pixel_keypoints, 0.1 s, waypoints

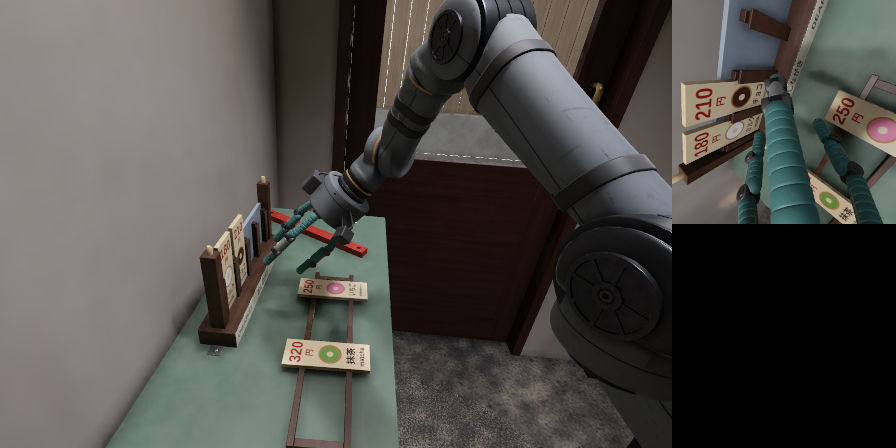R -107 62 718, -67 62 40, 43 -10 90, 82. Camera 515, 5 -88 -48

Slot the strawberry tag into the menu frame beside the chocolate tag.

R475490521449578542479549523
